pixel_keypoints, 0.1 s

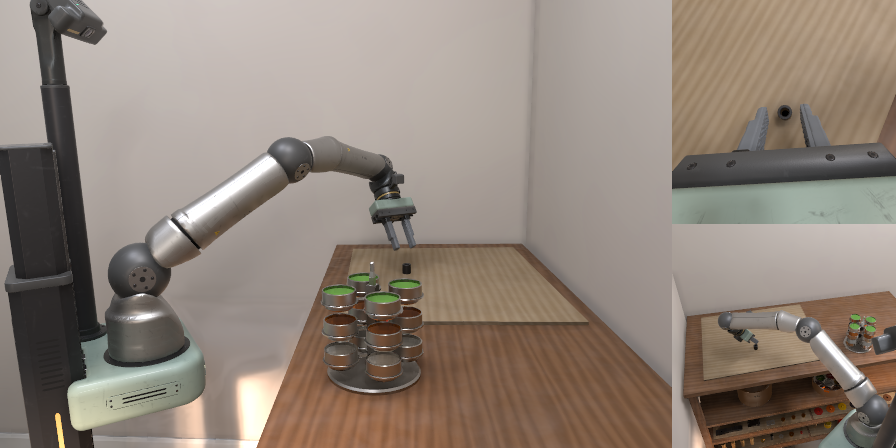R 173 51 1388, 26 90 -35, -91 11 -41, 37. Base. Camera 406, -3 -98 -19

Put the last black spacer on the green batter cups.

R553470498577530498558534498 B500500500
